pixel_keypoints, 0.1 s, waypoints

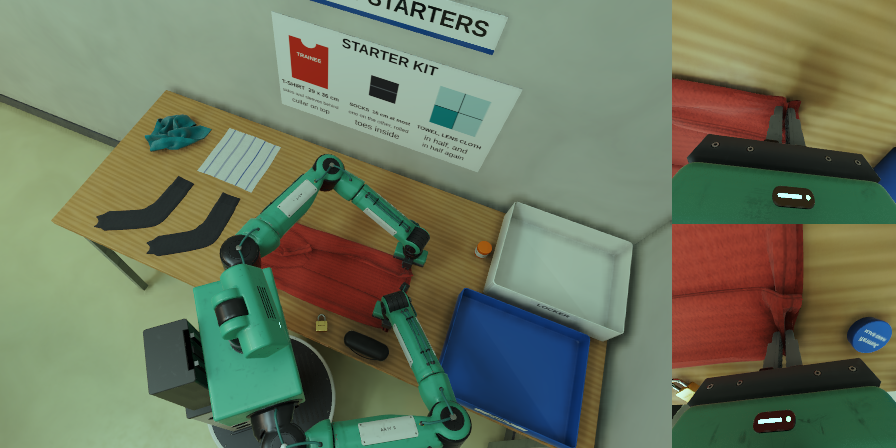R 176 342 1491, -3 46 89, 94 32 -14, 6. L 263 154 1596, -1 48 88, 94 32 -16, 6. Base. Camera 2303, 3 -48 -88

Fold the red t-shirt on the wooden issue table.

R554630502546643501551646502 L574540504570562504566559503 B500500499
